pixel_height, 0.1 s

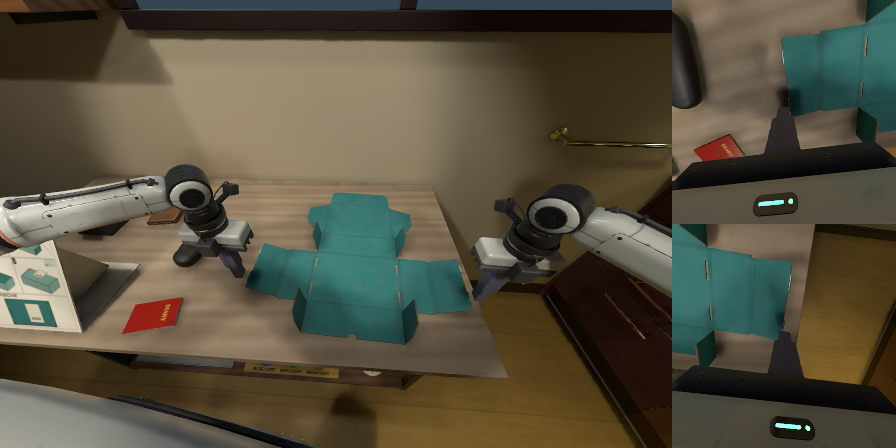R 329 477 250, -1 100 0, 99 1 -11, 0. L -243 480 312, 1 100 2, 99 -1 -10, 0. Base. Head 12 45. Camera 547, 0 71 71, 100 0 0

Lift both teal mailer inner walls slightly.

R459290071501500506500 L237271059513499493500 E500500
